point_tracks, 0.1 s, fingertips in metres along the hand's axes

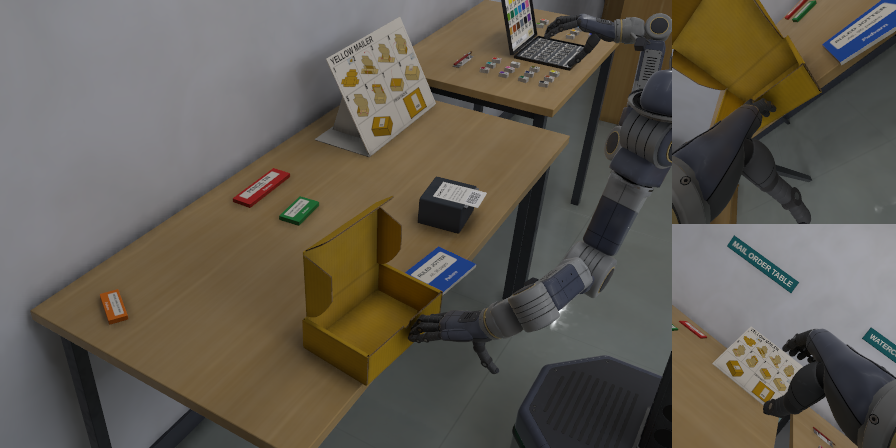R 590 -461 1939, -69 48 54, -68 -68 -25, 83, tips 15 -2 124, 21 96 126, 4 96 125, -12 97 122, -27 93 108. L 229 252 1431, -9 79 61, 83 40 -38, 96, tips 15 34 108, 21 -127 109, 4 -128 110, -13 -129 106, -29 -121 88. Base. Camera 1040, 1 -82 -57
0: (599.9, 18.4, 1.874)
1: (571.5, 61.9, 1.952)
2: (547.7, 32.7, 1.926)
3 thumb: (0.015, -0.002, 0.124)
4 index: (0.021, 0.096, 0.126)
5 middle: (0.004, 0.096, 0.125)
6 ring: (-0.012, 0.097, 0.122)
7 little: (-0.027, 0.093, 0.108)
10: (465.8, 308.5, 1.358)
11: (480.4, 366.9, 1.409)
12: (426.9, 339.1, 1.454)
13 thumb: (0.015, 0.034, 0.108)
14 index: (0.021, -0.127, 0.109)
15 middle: (0.004, -0.128, 0.110)
16 ring: (-0.013, -0.129, 0.106)
17 little: (-0.029, -0.121, 0.088)
base: (0.000, 0.000, 0.000)

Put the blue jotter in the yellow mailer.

0: (599.9, 18.4, 1.874)
1: (571.5, 61.9, 1.952)
2: (547.6, 32.6, 1.926)
3 thumb: (0.015, -0.003, 0.124)
7 little: (-0.027, 0.097, 0.106)
10: (458.2, 305.3, 1.366)
11: (472.9, 363.7, 1.417)
12: (419.9, 336.1, 1.461)
13 thumb: (0.015, 0.035, 0.109)
17 little: (-0.030, -0.123, 0.085)
